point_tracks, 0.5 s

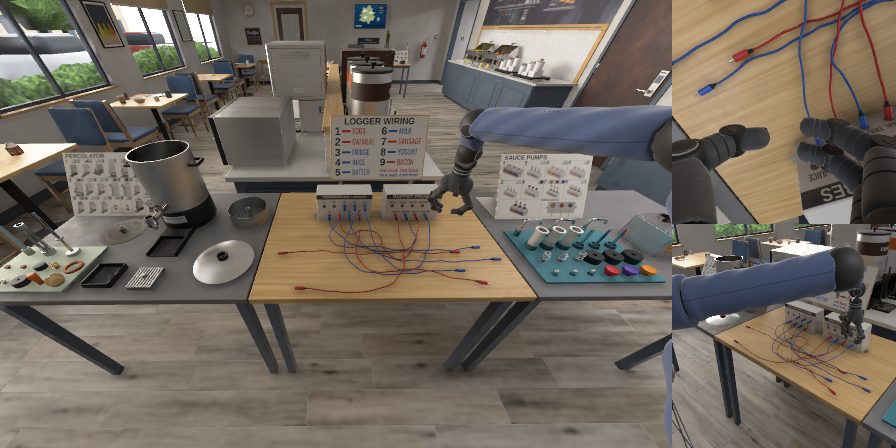R 455 -52 967, 2 73 68, -89 -29 34, 30, tips 0 -27 158, 15 26 160, -15 26 160. Base. Camera 710, 0 -77 -64
0: (454.5, 186.0, 0.885)
1: (451.5, 212.0, 0.958)
2: (438.7, 208.7, 0.975)
3: (0.000, -0.027, 0.158)
4: (0.015, 0.026, 0.160)
5: (-0.015, 0.026, 0.160)
base: (0.000, 0.000, 0.000)

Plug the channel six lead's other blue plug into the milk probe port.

0: (479.9, 203.3, 0.861)
1: (474.2, 231.3, 0.922)
2: (463.8, 223.8, 0.958)
3: (0.000, -0.028, 0.159)
